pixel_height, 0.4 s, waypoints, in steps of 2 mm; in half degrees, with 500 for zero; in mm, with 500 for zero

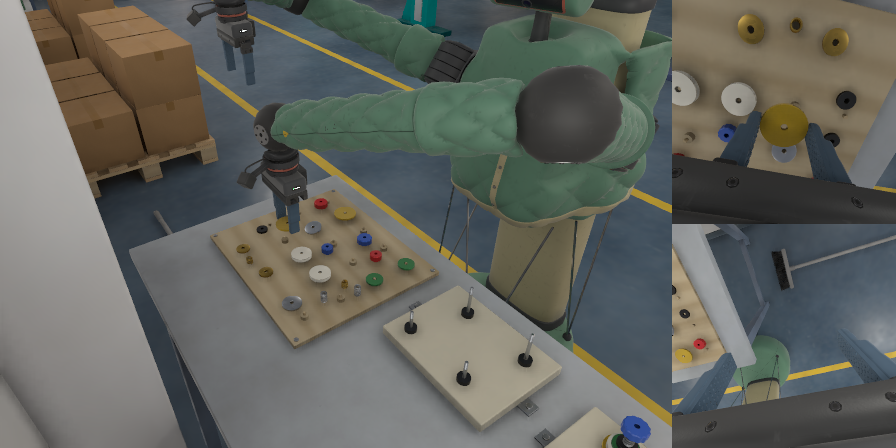R -240 407 1179, 0 100 0, -51 0 86, 110. L -118 604 846, 0 100 -1, -52 0 85, 49. Camera 1497, -2 59 81, 100 3 0

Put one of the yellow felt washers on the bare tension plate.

R240071545 L339232462501492499496
